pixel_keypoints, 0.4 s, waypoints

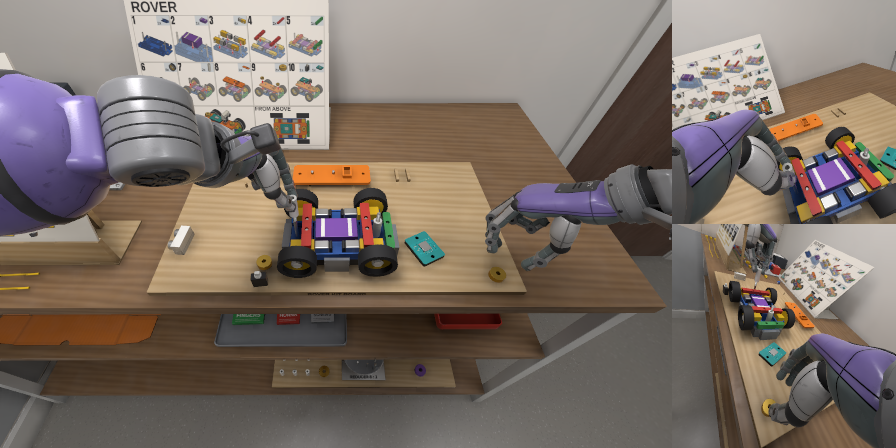R 259 41 454, -12 73 67, -71 -54 45, 33, tips 15 23 124, 24 71 126, 6 71 125, -10 40 67. L -68 -39 454, 34 59 73, 3 77 -64, 2, tips 15 -33 124, 16 -57 126, 7 -45 65, -10 -42 57. Base. Head 0 50. Camera 1254, 0 -64 -77

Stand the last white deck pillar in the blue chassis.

R724442499694558497656524502t500500500i500500500m500500500r500500500 L409365511454469512454456505t501492498i501507497m500500500r500501501 B500500500
